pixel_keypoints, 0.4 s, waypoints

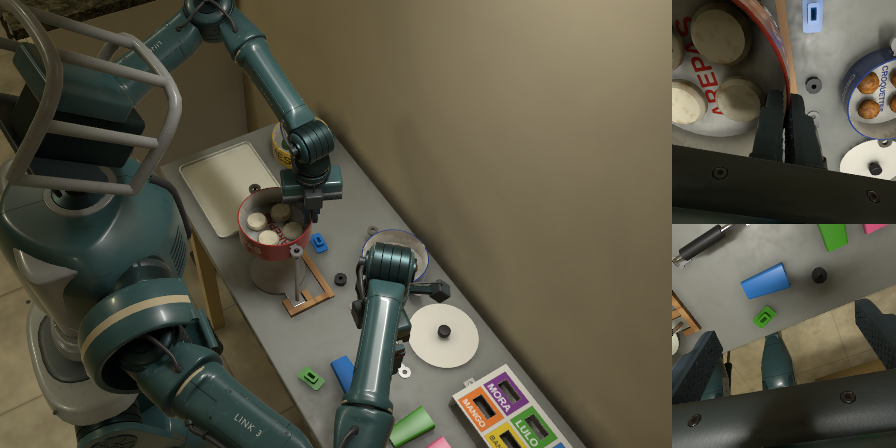R 67 184 1078, -3 60 80, 33 76 -56, 110. L -50 -16 1296, -4 60 80, 99 -9 12, 4. Base. Camera 1214, 4 -60 -80

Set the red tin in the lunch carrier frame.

R547611500 L475465549478519545469521545
